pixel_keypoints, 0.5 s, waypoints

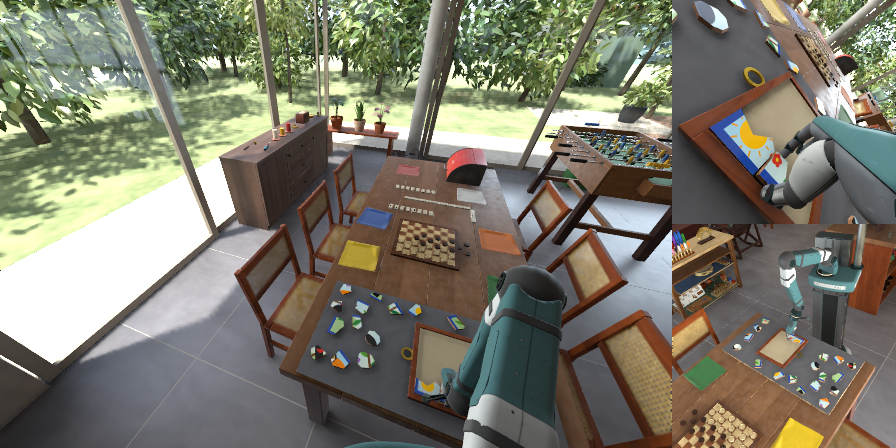R 367 565 817, 12 87 48, 31 -49 81, 30, tips 15 15 125, 15 75 126, 6 45 63. Base. Camera 1744, 0 -79 -61

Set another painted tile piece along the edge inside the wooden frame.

R617723493614770482613743494t500495500i500509500m500499509 B501500500
